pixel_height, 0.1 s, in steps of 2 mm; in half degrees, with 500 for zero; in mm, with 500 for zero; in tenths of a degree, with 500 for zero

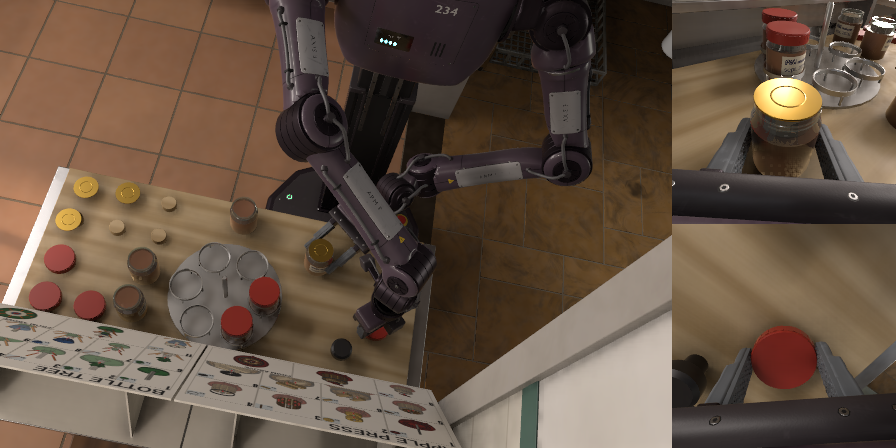R 252 1313 406, 0 100 0, 84 0 54, 58. L 136 1300 544, -72 34 -60, -64 0 77, 57. Base. Camera 2227, 12 90 43, 99 -13 0

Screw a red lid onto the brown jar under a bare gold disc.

R369311470500472500487 L319256464500500500486 B500500500
